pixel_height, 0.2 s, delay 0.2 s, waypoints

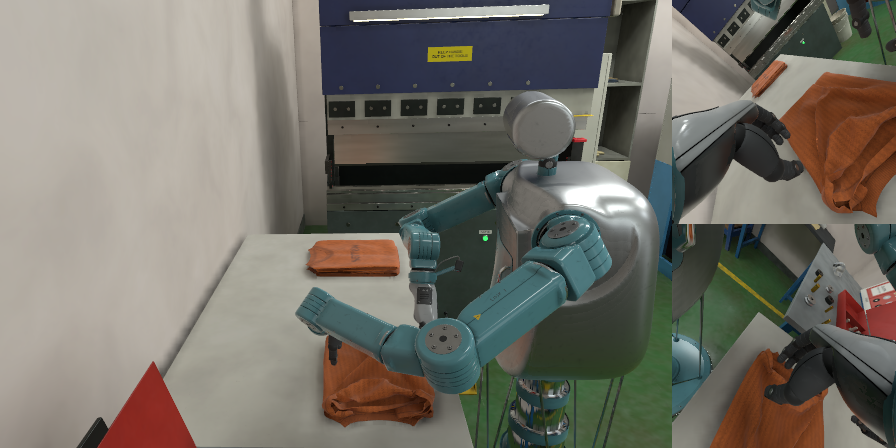R 194 659 990, 3 98 17, -18 17 -97, 40, tips 15 19 125, 21 74 126, 4 74 125. L -22 668 967, 1 99 11, -11 11 -99, 40, tips 16 -20 124, 21 -74 125, 4 -74 125. Base. Camera 811, -1 34 94, 100 3 0

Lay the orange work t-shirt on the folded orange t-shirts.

R426339153500500500499t500500500i500500500 L334350144500500500501t500501500i500500500m500500500 B468526375
